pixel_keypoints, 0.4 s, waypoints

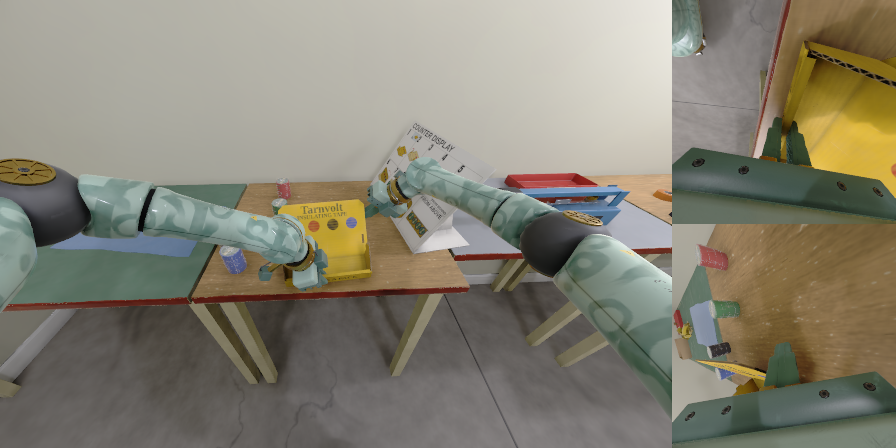R 82 -25 679, -62 43 66, 78 41 46, 0. L -36 139 578, 32 54 78, -12 -79 60, 8. Base. Camera 1363, 0 -77 -64

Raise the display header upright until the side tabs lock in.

R561454452524485448532491455 L466528563485569519486577522 B500500500
